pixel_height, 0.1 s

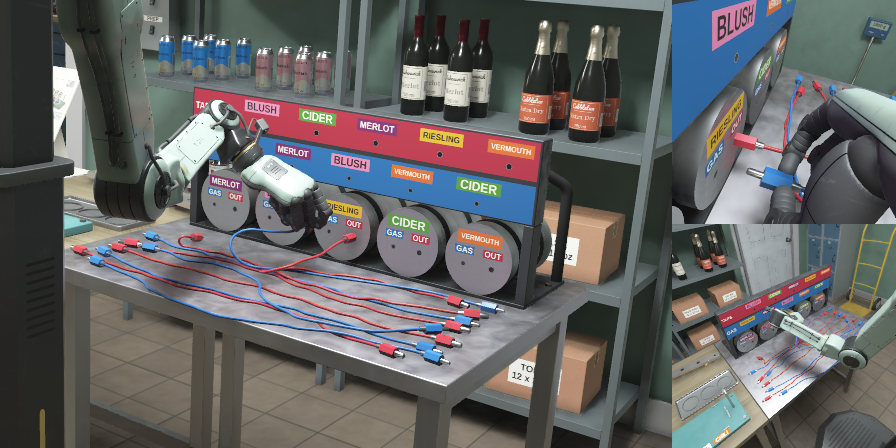R -22 484 1779, 32 91 26, 78 -9 -62, 2, tips 23 41 128, 27 69 130, 8 54 76, -13 52 68. Base. Camera 558, 2 25 97, 100 -7 0

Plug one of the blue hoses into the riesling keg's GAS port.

R312242048500496499499t502515493i501486492m500500500r500500500 B500500500
